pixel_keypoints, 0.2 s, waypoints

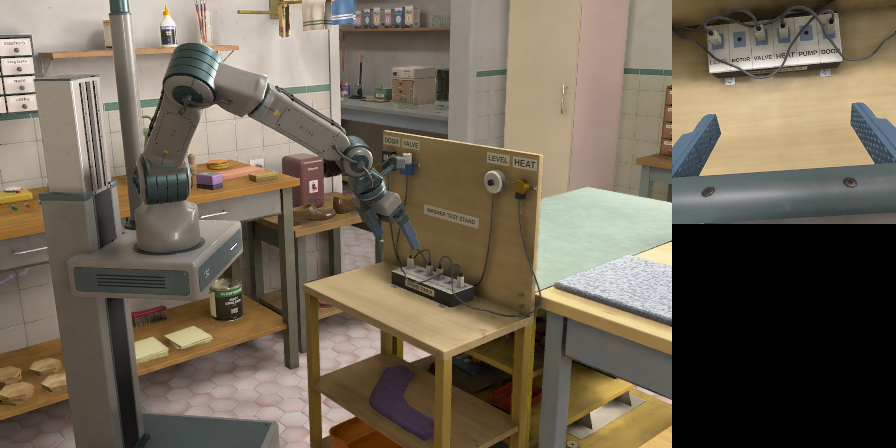R 130 29 1535, 42 74 52, 60 21 -77, 110. Base. Camera 615, -2 -96 -27

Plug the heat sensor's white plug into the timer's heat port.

done
